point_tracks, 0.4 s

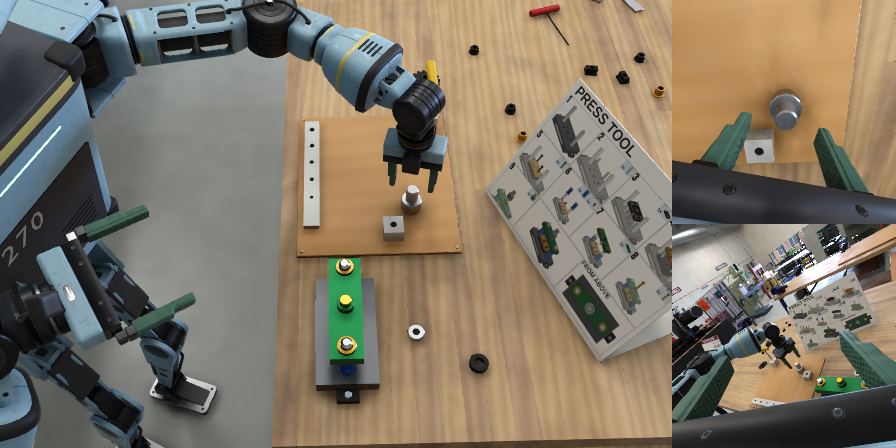R -205 39 771, 83 -41 38, 51 84 -20, 110. L 150 -83 1294, 4 57 82, 97 19 -18, 66. Base. Camera 1102, -3 -57 -82
0: (59.0, 303.4, 0.725)
1: (135.2, 210.4, 0.784)
2: (185.7, 304.2, 0.757)
10: (414.8, 139.7, 1.196)
11: (432.7, 184.9, 1.287)
12: (389.8, 177.2, 1.302)
base: (0.000, 0.000, 0.000)

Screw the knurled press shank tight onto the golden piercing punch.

0: (58.9, 303.6, 0.725)
1: (135.2, 210.5, 0.784)
2: (185.6, 304.3, 0.757)
10: (415.4, 141.7, 1.203)
11: (433.1, 186.7, 1.293)
12: (390.4, 179.0, 1.308)
